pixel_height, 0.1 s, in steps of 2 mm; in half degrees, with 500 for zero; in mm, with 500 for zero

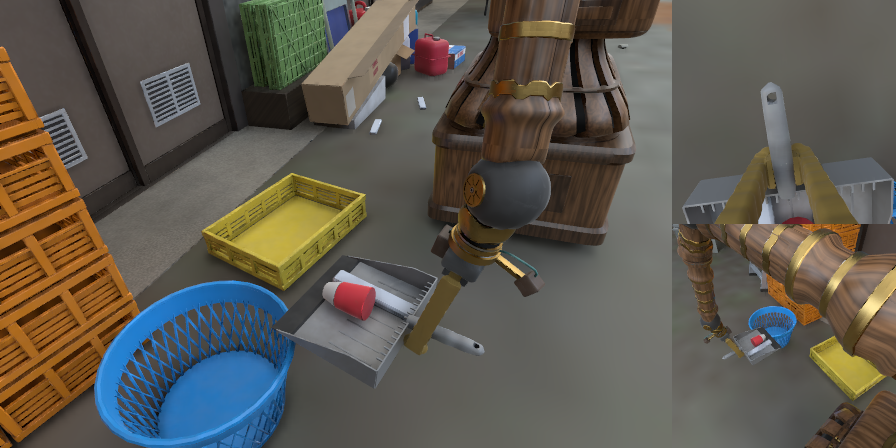R 102 570 470, -26 96 14, -55 -2 -84, 17. Camera 824, -5 57 82, 100 8 0

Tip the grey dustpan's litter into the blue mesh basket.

R396344128500492502483
